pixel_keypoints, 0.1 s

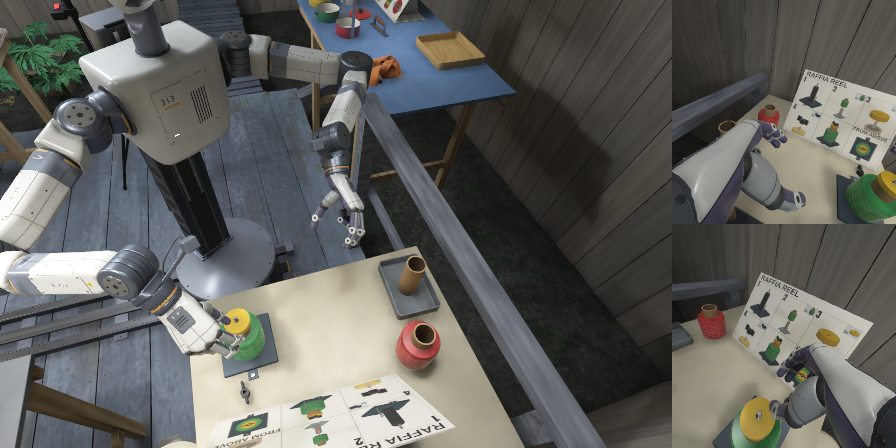R -209 213 710, 33 40 86, 59 63 -52, 34, tips 15 22 124, 24 71 125, 6 71 125, -10 40 66, -21 39 59. L -11 23 828, -43 88 18, -83 -47 31, 76, tips 15 -1 124, 23 -92 125, 6 -92 125, -10 -40 66, -22 -39 59. Camera 906, 4 -60 -80

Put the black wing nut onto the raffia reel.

R355660479387661481401686488t500506499i500498499m500498499r500500499l500500499 L517444500i500500500m500500500r500500499l500500500
